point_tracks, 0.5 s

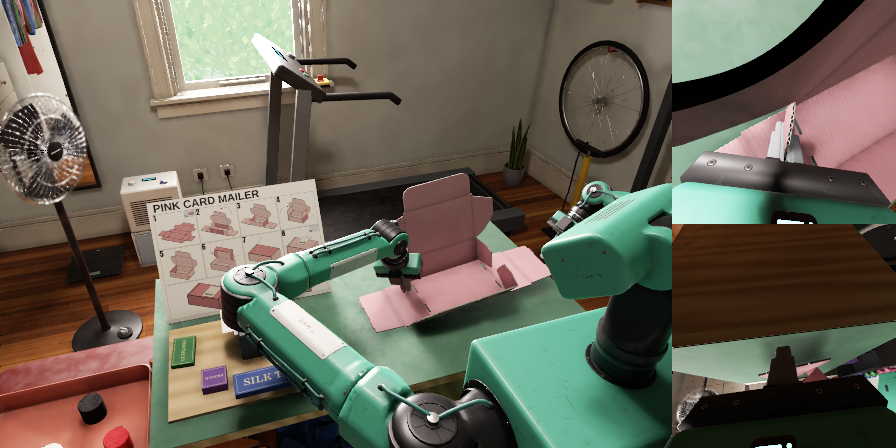R 582 89 1333, -61 77 19, 38 49 -78, 0. L 181 160 1251, 30 60 74, 93 0 -37, 2. Base. Camera 844, -2 -84 -54
0: (575.6, 221.6, 1.311)
1: (542.5, 253.1, 1.341)
2: (547.8, 257.0, 1.325)
10: (395.3, 259.2, 1.162)
11: (408.9, 284.7, 1.247)
12: (400.4, 284.3, 1.255)
base: (0.000, 0.000, 0.000)

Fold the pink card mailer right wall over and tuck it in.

0: (556.9, 227.1, 1.283)
1: (523.3, 258.7, 1.316)
2: (528.4, 263.0, 1.300)
10: (395.8, 260.0, 1.162)
11: (408.8, 285.3, 1.247)
12: (401.1, 284.9, 1.255)
